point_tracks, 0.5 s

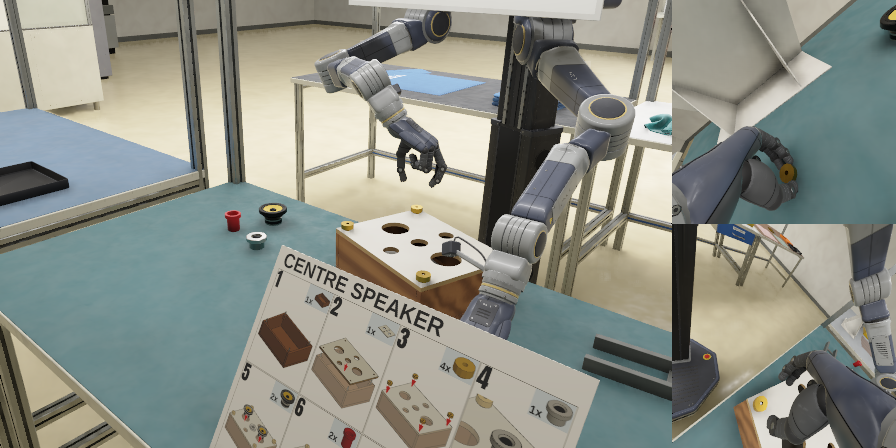R 182 -101 1291, -1 91 41, 94 15 -32, 50, tips 14 14 124, 23 79 125, 6 79 125, -10 40 66, -22 39 59. L 203 244 925, -1 91 41, 62 -32 72, 21, tips 15 -27 125, 24 -64 126, 6 -64 125, -10 -40 66, -21 -39 59. Base. Camera 1433, 1 -91 -41
0: (421.2, 123.4, 1.242)
1: (401.9, 174.9, 1.302)
2: (433.2, 179.0, 1.279)
3: (0.014, 0.014, 0.124)
4: (0.023, 0.079, 0.125)
5: (0.006, 0.079, 0.125)
6: (-0.010, 0.040, 0.066)
7: (-0.022, 0.039, 0.059)
10: (471.0, 312.6, 0.876)
11: (469.2, 370.8, 0.940)
12: (457.1, 384.0, 0.910)
13: (0.015, -0.027, 0.125)
14: (0.024, -0.064, 0.126)
15: (0.006, -0.064, 0.125)
16: (-0.010, -0.040, 0.066)
17: (-0.021, -0.039, 0.059)
base: (0.000, 0.000, 0.000)

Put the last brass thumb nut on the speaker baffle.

0: (421.2, 123.5, 1.242)
1: (401.8, 174.9, 1.302)
2: (433.3, 179.0, 1.279)
5: (0.006, 0.080, 0.125)
10: (471.0, 312.7, 0.876)
11: (466.8, 373.6, 0.934)
12: (459.7, 381.3, 0.916)
13: (0.017, -0.042, 0.121)
14: (0.023, -0.055, 0.124)
15: (0.006, -0.059, 0.124)
16: (-0.010, -0.040, 0.063)
17: (-0.020, -0.039, 0.056)
